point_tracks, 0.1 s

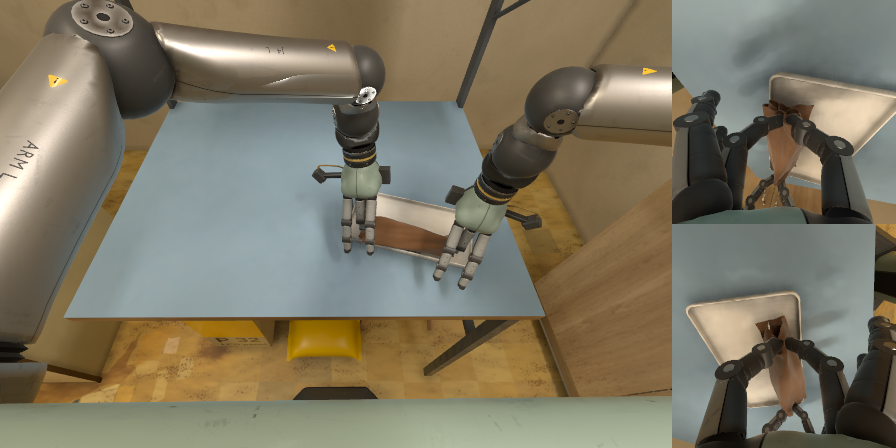R 237 33 608, -9 58 81, -32 75 -57, 1, tips 0 -12 144, 23 93 136, 0 8 147, -23 93 136. L 65 -5 647, 14 76 63, 27 -64 71, 0, tips 0 11 143, 23 -78 145, 0 -6 144, -23 -78 145. Base. Camera 576, 0 -57 -82
0: (482.3, 201.4, 0.511)
1: (453.7, 235.4, 0.614)
2: (452.7, 243.8, 0.602)
3: (0.000, -0.012, 0.144)
4: (0.023, 0.093, 0.136)
5: (0.000, 0.008, 0.147)
6: (-0.023, 0.093, 0.136)
10: (360.6, 171.7, 0.571)
11: (366.5, 217.6, 0.654)
12: (364.6, 223.6, 0.640)
13: (0.000, 0.011, 0.143)
14: (0.023, -0.078, 0.145)
15: (0.000, -0.006, 0.144)
16: (-0.023, -0.078, 0.145)
base: (0.000, 0.000, 0.000)

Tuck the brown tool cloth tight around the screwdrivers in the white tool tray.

0: (482.0, 199.4, 0.516)
1: (453.7, 233.7, 0.619)
2: (452.7, 241.4, 0.607)
3: (0.000, -0.007, 0.143)
5: (0.000, -0.001, 0.143)
6: (-0.023, 0.093, 0.137)
10: (361.4, 170.0, 0.576)
11: (367.2, 215.8, 0.659)
12: (365.4, 221.7, 0.645)
13: (0.000, -0.012, 0.130)
15: (0.000, 0.026, 0.123)
